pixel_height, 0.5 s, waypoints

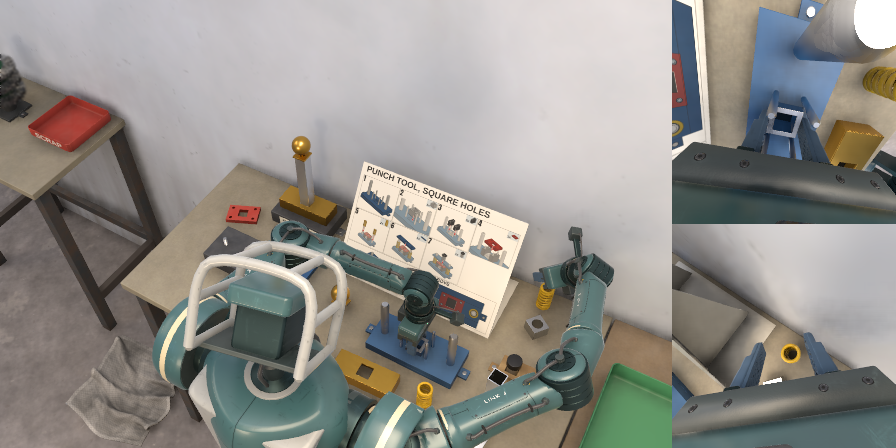R 433 1303 983, -16 79 60, 97 0 25, 54. L 118 1388 860, 0 100 0, -52 0 -85, 40. Base. Camera 1429, -4 75 66, 100 5 0

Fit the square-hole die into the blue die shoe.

R549273126 L416342039499500499512
